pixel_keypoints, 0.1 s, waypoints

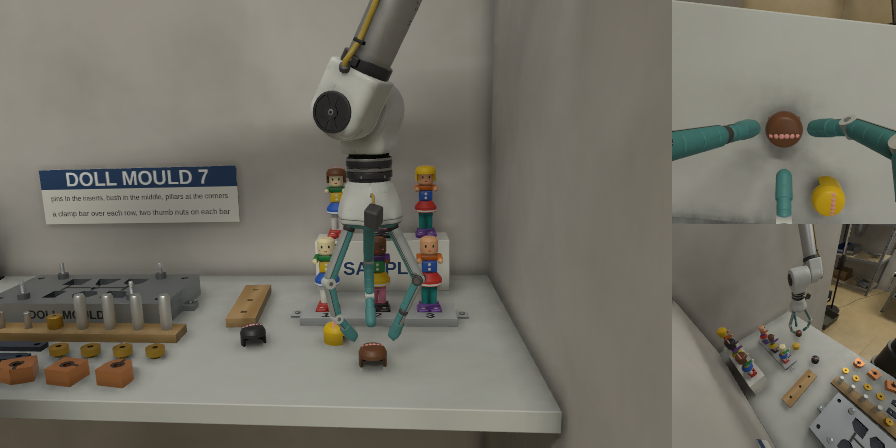R 49 141 763, 3 98 20, -86 -7 50, 48, tips 0 -31 199, 26 15 199, -27 15 199. Base. Camera 344, -3 -98 -20

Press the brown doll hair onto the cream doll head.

R533531497557665499515653496t500500500i500500500m500500500 B500500500
